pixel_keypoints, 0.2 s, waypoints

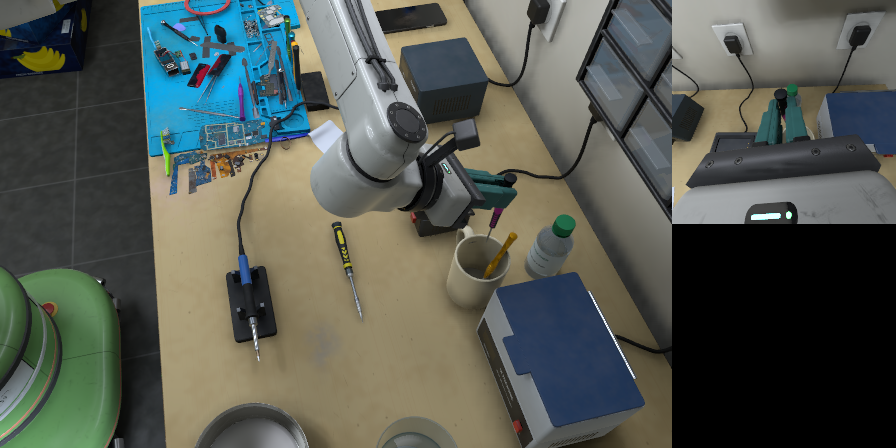R 207 -41 749, 85 5 53, 33 73 -60, 12. Camera 821, 0 -56 -83

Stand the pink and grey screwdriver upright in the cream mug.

R587458529653461524660477534
